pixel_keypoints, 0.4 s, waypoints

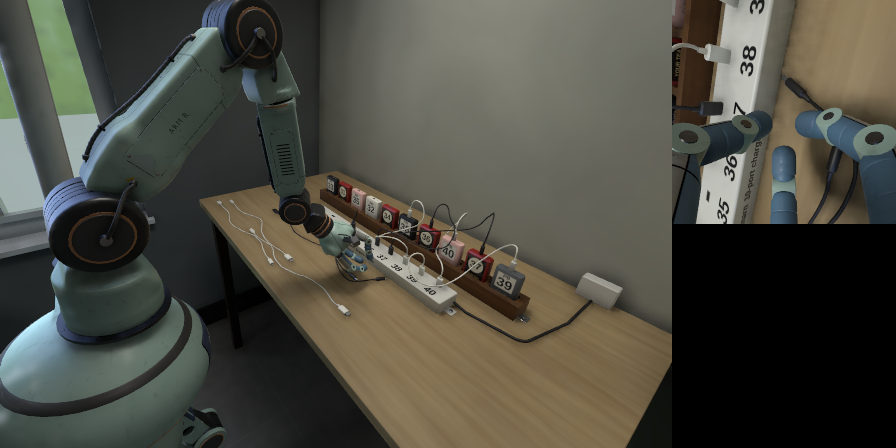R 74 98 861, 67 57 48, -71 67 20, 20, tips 0 -18 147, 15 9 147, -16 9 146. Base. Camera 556, 3 -88 -48

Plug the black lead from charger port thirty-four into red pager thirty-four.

R512541521545570521536581519t500500500i501500500m500500500
